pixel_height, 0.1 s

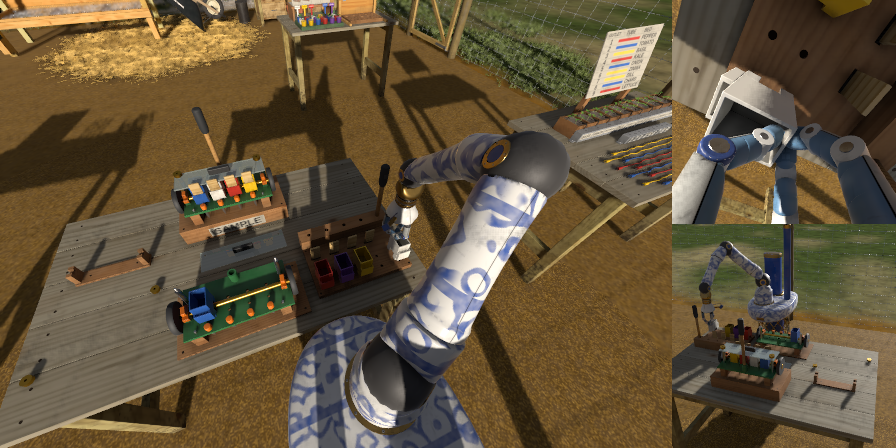R 196 678 524, 0 100 0, -35 0 94, 0, tips 0 -8 146, 6 4 145, -4 4 146. Base. Camera 785, 0 77 64, 100 0 0

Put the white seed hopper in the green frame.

R389228143500500500538t500529479i469482470m531480467 B500500500
